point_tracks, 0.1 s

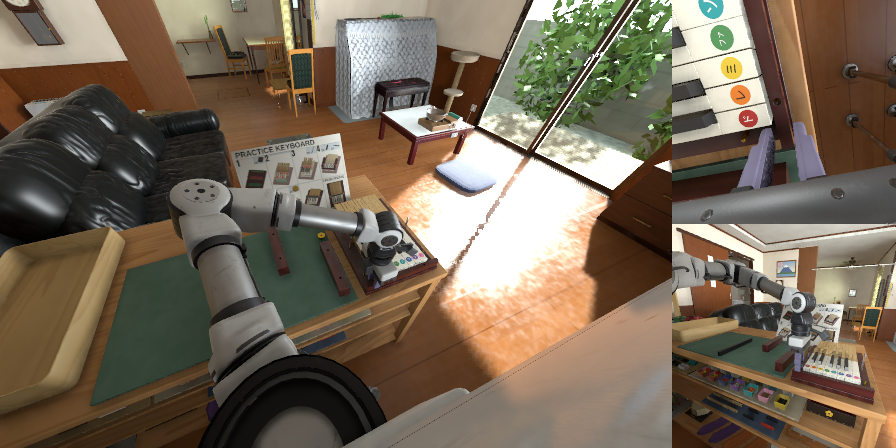R 114 167 666, 1 69 72, 38 66 -64, 21. Base. Camera 661, 0 -69 -72
0: (378.7, 255.3, 0.580)
1: (370.0, 273.5, 0.679)
2: (376.7, 284.9, 0.653)
base: (0.000, 0.000, 0.000)

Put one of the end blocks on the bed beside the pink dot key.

0: (377.3, 246.8, 0.560)
1: (365.3, 264.7, 0.665)
2: (379.0, 281.1, 0.627)
